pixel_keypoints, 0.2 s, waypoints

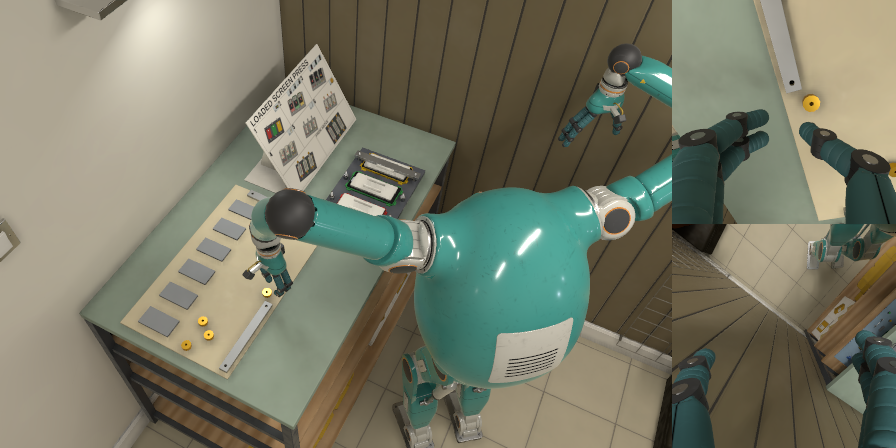R 662 -232 1595, 0 62 79, -97 18 -15, 126, tips 0 -75 146, 12 74 147, -12 74 147. L -161 155 1601, 1 63 78, -69 -56 46, 28, tips 0 23 146, 12 -22 147, -12 -22 147. Base. Camera 2262, 0 -62 -79

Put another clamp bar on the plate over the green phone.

R768312500 L419574480418607480429619483t500500500i500500500m500500500
